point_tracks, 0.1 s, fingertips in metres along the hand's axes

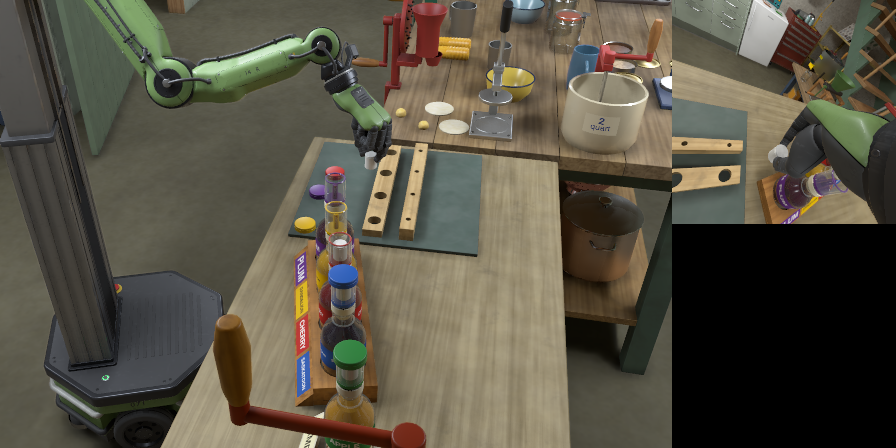R 68 -136 1401, 1 80 59, 76 38 -52, 9, tips 15 30 124, 15 62 125, 7 45 62, -10 43 56. Base. Camera 941, -1 -81 -59
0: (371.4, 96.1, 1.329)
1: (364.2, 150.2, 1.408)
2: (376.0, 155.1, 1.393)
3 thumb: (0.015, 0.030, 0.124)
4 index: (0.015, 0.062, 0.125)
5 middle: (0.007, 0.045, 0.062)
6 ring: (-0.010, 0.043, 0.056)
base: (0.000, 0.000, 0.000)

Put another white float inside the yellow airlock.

0: (370.5, 94.6, 1.279)
1: (365.6, 151.2, 1.357)
2: (372.9, 155.4, 1.344)
3 thumb: (0.016, 0.042, 0.120)
4 index: (0.017, 0.051, 0.122)
